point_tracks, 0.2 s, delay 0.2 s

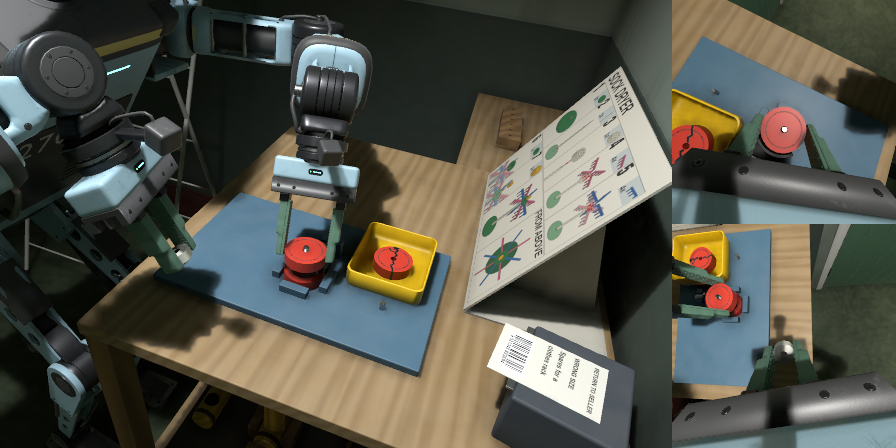R -179 31 530, 36 78 51, -15 59 -80, 26. L -41 35 648, -15 98 12, -99 -16 5, 57. Camera 1317, 10 -80 -59
0: (111.8, 159.6, 0.468)
1: (183.7, 238.3, 0.548)
2: (166.8, 263.9, 0.511)
10: (318.1, 161.3, 0.634)
11: (277.7, 243.8, 0.650)
12: (332.6, 252.9, 0.646)

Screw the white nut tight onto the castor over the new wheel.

0: (111.8, 159.6, 0.468)
1: (179.2, 245.1, 0.538)
2: (171.8, 256.4, 0.522)
10: (317.7, 164.6, 0.637)
11: (281.0, 247.3, 0.652)
12: (328.6, 255.1, 0.649)
